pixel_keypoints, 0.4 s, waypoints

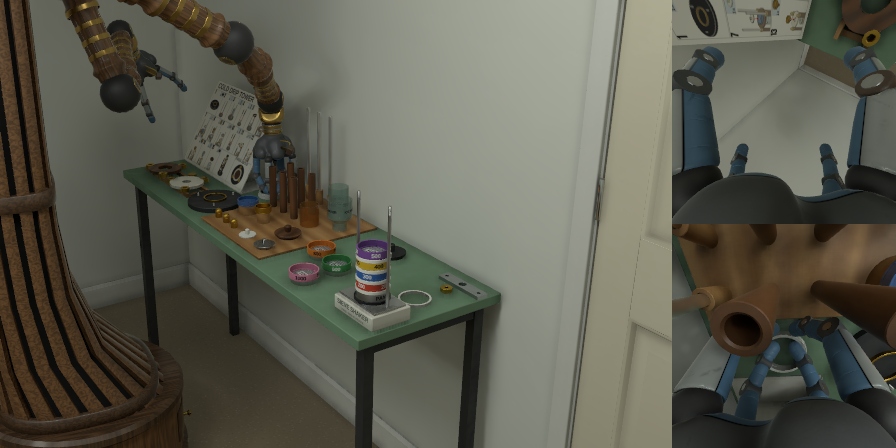R -184 -104 2719, 4 96 29, -97 -3 24, 27, tips 0 -23 179, 23 0 179, 0 23 179, -23 0 179. L -621 -437 2960, 18 56 81, 12 80 -58, 195, tips 0 110 179, 110 0 179, 0 -110 179, -110 0 179. Base. Camera 951, 0 -93 -37

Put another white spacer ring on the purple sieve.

R438397501448454501432453502i500500500m500500500r500500500 L303269500 B500500500
